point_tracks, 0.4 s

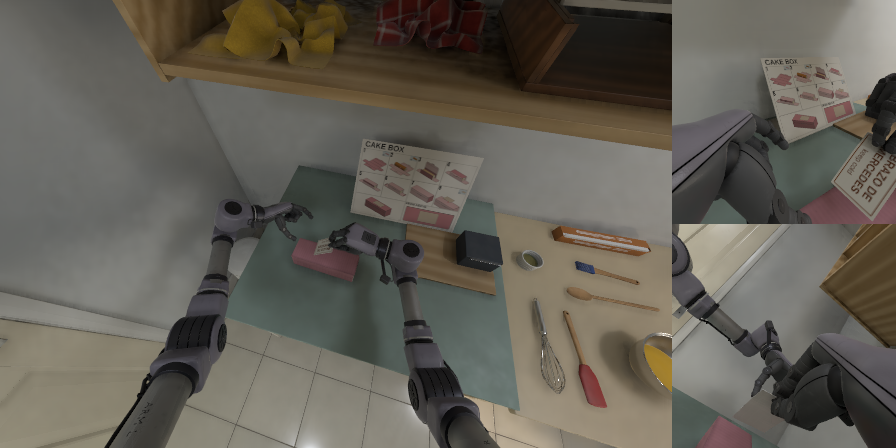R -9 62 690, -74 13 66, -58 -61 -54, 0, tips 15 39 124, 21 49 125, 5 52 125, -12 43 56, -28 40 51. L -118 9 756, 59 59 55, -51 80 -32, 52, tips 15 -1 124, 25 -92 125, 5 -44 74, -11 -40 66, -27 -37 60. Base. Head 0 57. Camera 787, 0 -54 -84
0: (364.5, 240.2, 0.611)
1: (334.1, 245.0, 0.696)
2: (330.3, 241.4, 0.685)
3: (0.015, 0.039, 0.124)
4: (0.021, 0.049, 0.125)
5: (0.005, 0.052, 0.125)
6: (-0.012, 0.043, 0.056)
7: (-0.028, 0.040, 0.051)
10: (273.9, 202.6, 0.689)
11: (294.1, 234.2, 0.744)
12: (305.9, 217.1, 0.767)
13: (0.015, -0.001, 0.124)
14: (0.025, -0.092, 0.125)
15: (0.005, -0.044, 0.074)
16: (-0.011, -0.040, 0.066)
17: (-0.027, -0.037, 0.060)
base: (0.000, 0.000, 0.000)
head: (-0.001, 0.999)

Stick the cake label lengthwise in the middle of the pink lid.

0: (359.5, 245.6, 0.640)
1: (331.0, 248.9, 0.725)
2: (327.4, 245.2, 0.715)
3: (0.019, 0.055, 0.118)
4: (0.021, 0.044, 0.122)
5: (0.005, 0.047, 0.122)
10: (280.8, 207.5, 0.703)
11: (300.1, 238.1, 0.758)
12: (311.5, 221.3, 0.781)
14: (0.024, -0.092, 0.125)
head: (-0.002, 1.001)
